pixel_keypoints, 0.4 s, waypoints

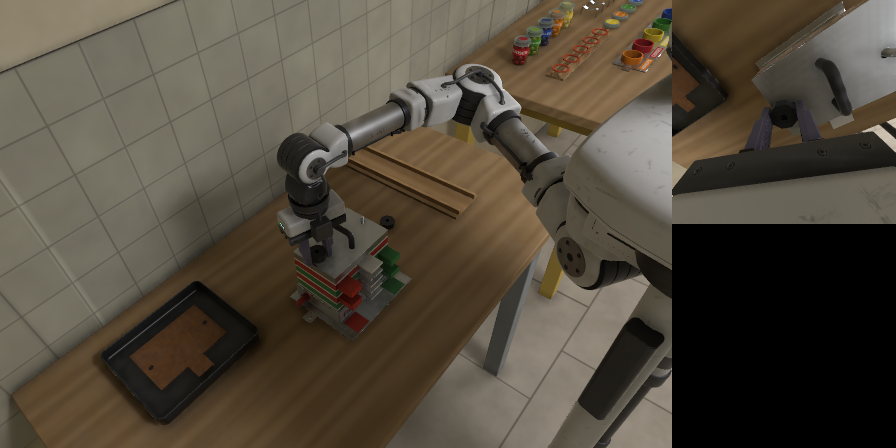R -35 56 940, 7 71 70, 86 -40 31, 32. Base. Camera 856, -7 -71 -70

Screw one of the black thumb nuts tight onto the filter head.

R474473500470539516490548484 B500500500
